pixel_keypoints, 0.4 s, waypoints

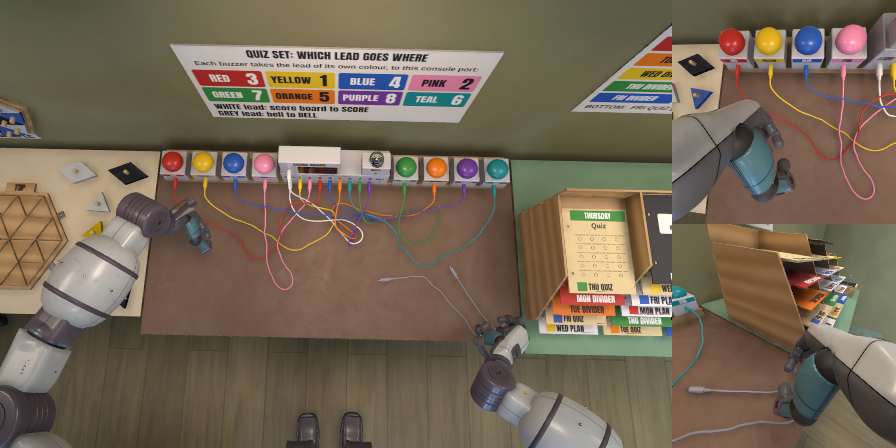R 440 276 1149, -11 -21 97, 96 -26 5, 10, tips 24 36 133, 26 80 135, 9 54 93. L -352 52 1130, 44 65 62, 35 52 -78, 10, tips 24 -36 133, 26 -80 135, 9 -55 93. Base. Camera 1236, 1 -22 -98

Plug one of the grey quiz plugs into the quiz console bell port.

R668650488637626488649618490t500500500i500500500m500501500 L344484500374532497373521503t500501500i499500501m500500500 B500500500
